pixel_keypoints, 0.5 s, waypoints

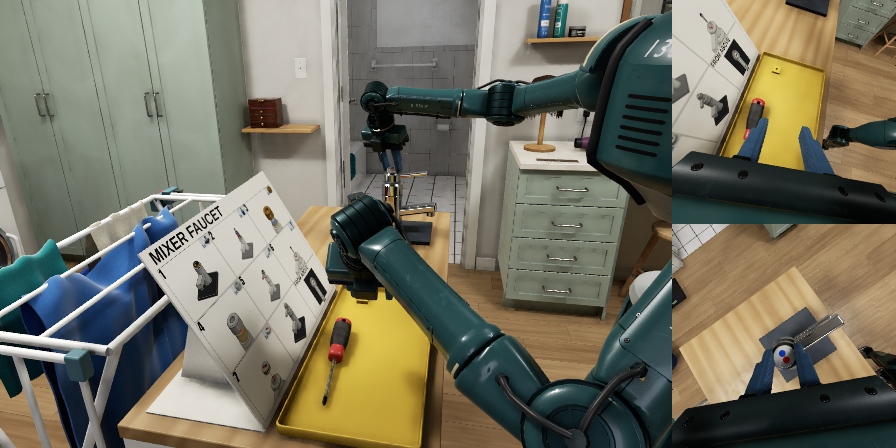R 152 -155 1263, 28 72 64, 81 18 -56, 28. L 57 105 742, 13 49 86, 99 4 -17, 44. Base. Camera 508, -3 -93 -36

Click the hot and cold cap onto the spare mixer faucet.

R544356500544411503565414496 L529549501555599501515595501 B500500500
